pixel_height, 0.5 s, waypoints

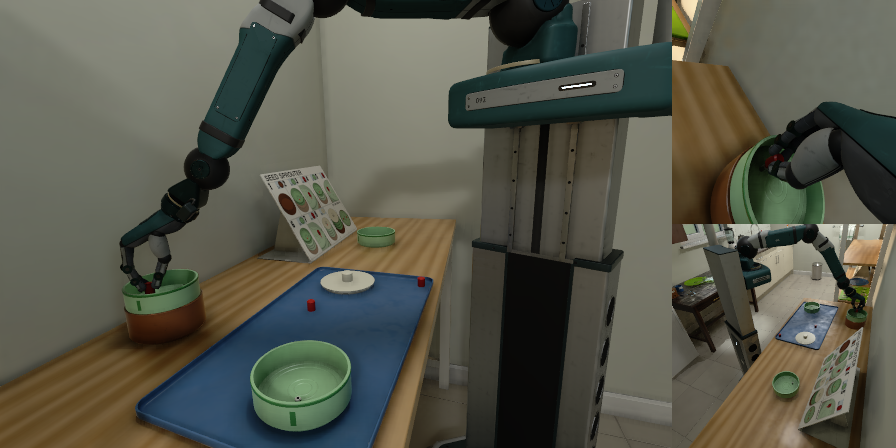R -354 220 582, -7 100 0, -100 -7 -4, 6, tips 15 36 124, 25 56 125, 7 59 125. Base. Camera 327, -1 22 98, 100 5 0

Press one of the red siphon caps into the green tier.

R149287095500500500494t504528488i496486494m498485493 B500500500
